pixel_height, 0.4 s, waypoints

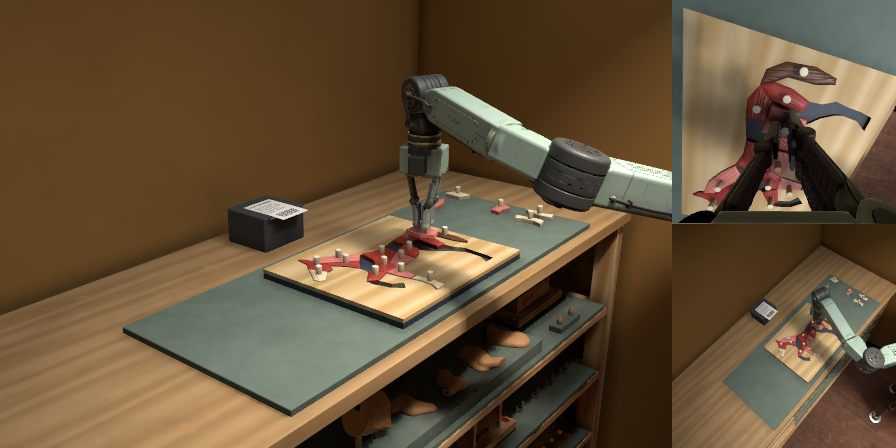R 167 528 1480, 1 100 0, 91 -1 -42, 9. Base. Camera 617, 0 34 94, 100 0 0

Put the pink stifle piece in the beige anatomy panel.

R421224074500502500491 B500500500
